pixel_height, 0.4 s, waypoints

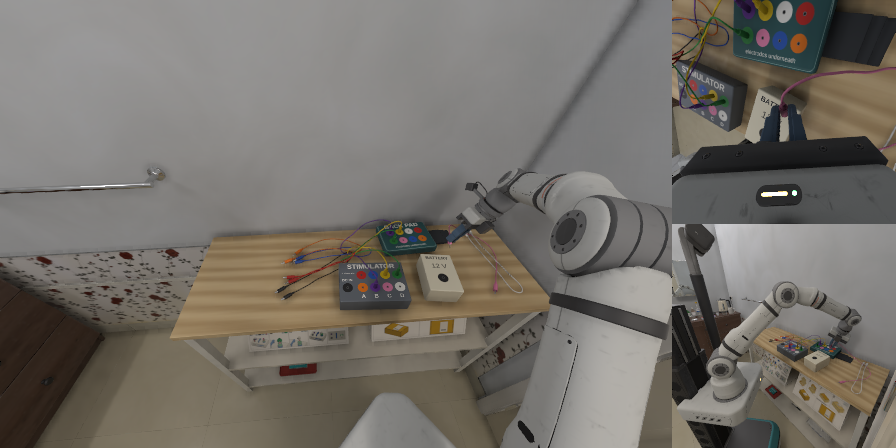R 377 528 497, -41 91 3, 84 36 40, 11. Base. Head 46 43. Camera 663, 0 68 73, 100 0 0

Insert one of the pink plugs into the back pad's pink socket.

R428227136540467513490 B500500500
